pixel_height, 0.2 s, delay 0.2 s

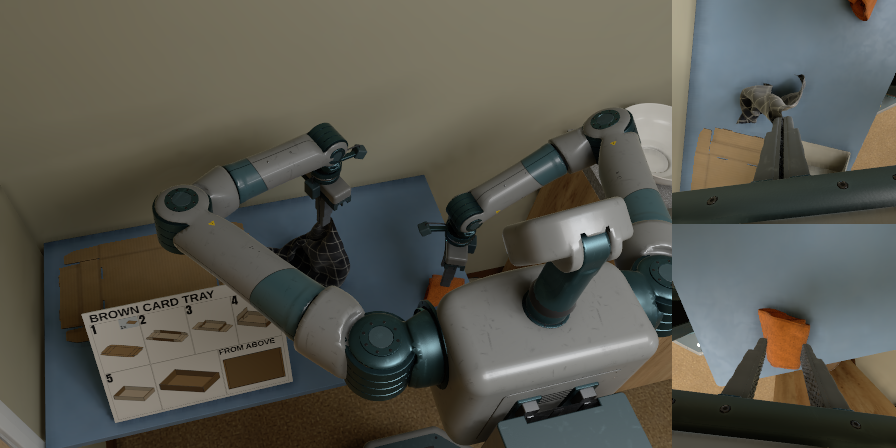R 331 1437 863, 0 100 0, 13 0 99, 46. L 18 1278 909, 0 100 0, 61 0 -79, 1. Base. Camera 1550, 3 82 57, 100 -4 0

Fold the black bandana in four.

R445272113 L332210305499493500499 B500500500
